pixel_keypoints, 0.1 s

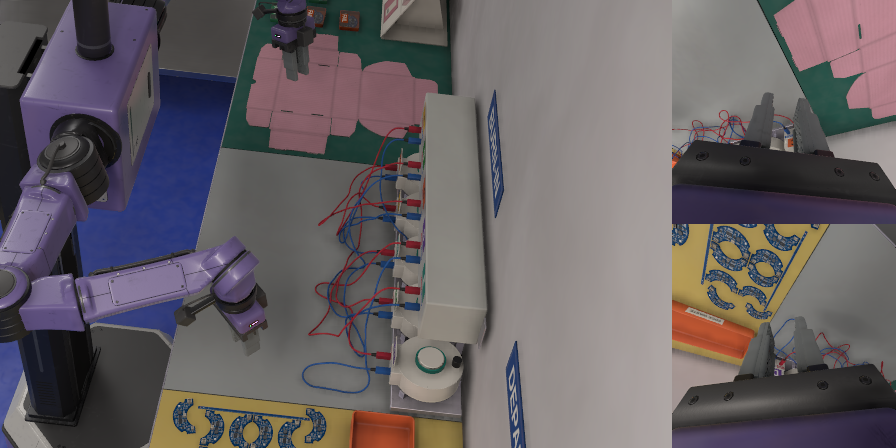R -153 197 1639, 5 64 77, -58 -61 54, 26. L -88 -348 2205, 7 80 59, 66 -48 58, 26. Base. Camera 2329, 9 -71 -70

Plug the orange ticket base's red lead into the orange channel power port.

R400612500 L454189507465256507450267508 B500500500
